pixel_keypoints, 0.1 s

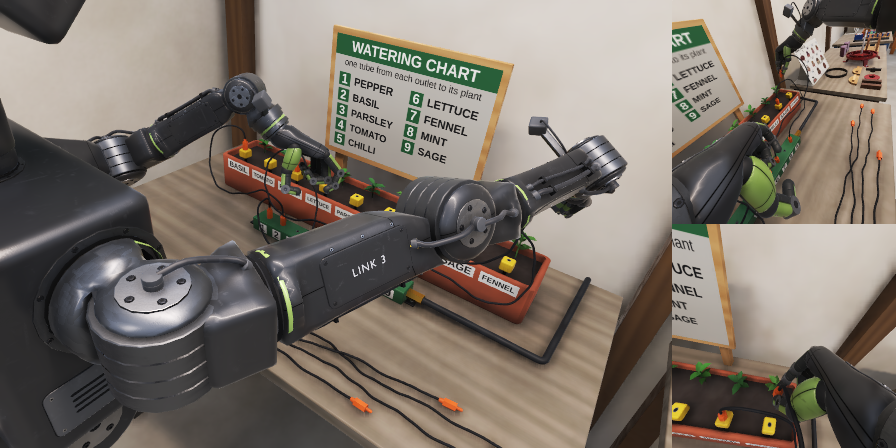R 374 -25 866, -34 56 76, 74 -34 58, 1, tips 15 34 124, 16 56 125, 7 45 62, -10 43 56, -22 42 51. L -44 -52 854, 7 98 16, -97 11 -23, 26, tips 16 -18 107, 16 -75 108, 7 -44 74, -10 -41 66, -21 -39 60. Base. Camera 664, 8 -83 -56

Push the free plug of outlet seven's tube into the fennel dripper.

R740423502691484505696480500t503522492i503481492m500500500r500500500l500500500 L471361500462459499489456501t500500500i500500500m500500499r500500500l500500500 B500500500
